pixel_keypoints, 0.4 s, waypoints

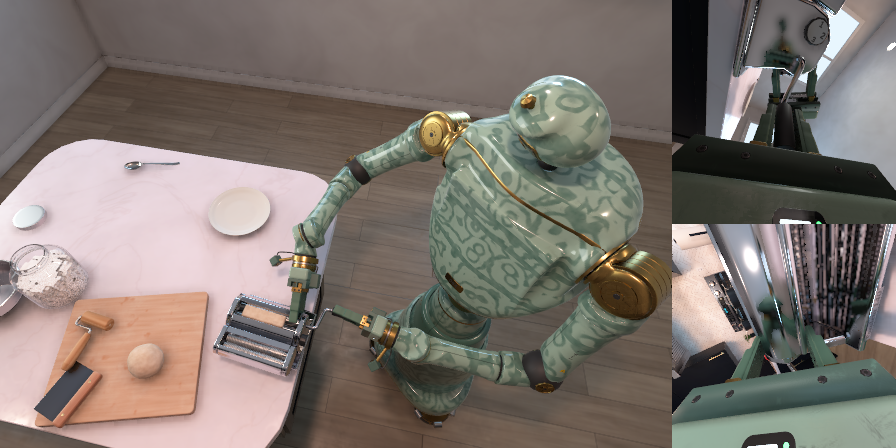R -100 234 974, -14 98 -15, 12 16 98, 54. L 7 223 984, -91 -37 17, -1 -39 -92, 23. Camera 1017, 2 -59 -81

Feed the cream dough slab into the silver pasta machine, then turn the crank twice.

R466568506456639524461636499 L544657465498638445499626435
